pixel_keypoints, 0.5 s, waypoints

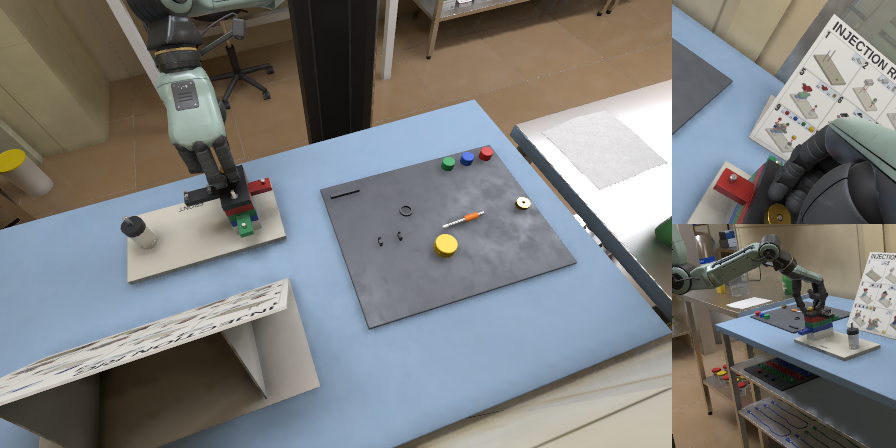R -196 -104 624, 4 53 85, 21 82 -53, 28, tips 19 32 149, 31 80 150, 8 80 150, -14 49 79. Base. Camera 600, -4 -53 -85

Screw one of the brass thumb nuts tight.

R365333499380406490399420510t500499500i500500500m500500500r500500499 B500500500
